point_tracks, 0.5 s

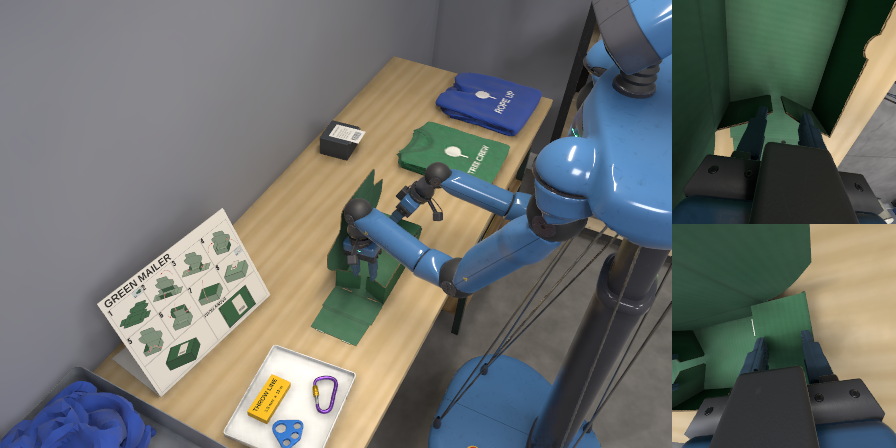R 177 -15 1964, -50 55 66, 46 -48 75, 45. L 83 139 1821, 11 76 64, 88 23 -42, 43. Base. Camera 2230, 1 -72 -70
0: (415.6, 195.4, 1.884)
1: (388.3, 223.1, 1.940)
2: (396.7, 213.1, 1.988)
10: (360.6, 240.5, 1.744)
11: (374.1, 274.7, 1.808)
12: (354.3, 268.9, 1.834)
base: (0.000, 0.000, 0.000)

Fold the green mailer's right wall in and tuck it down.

0: (413.3, 196.9, 1.886)
1: (386.3, 224.1, 1.944)
2: (394.8, 213.5, 1.992)
10: (359.1, 241.1, 1.746)
11: (372.8, 275.1, 1.810)
12: (353.0, 269.3, 1.837)
base: (-0.001, 0.000, 0.001)
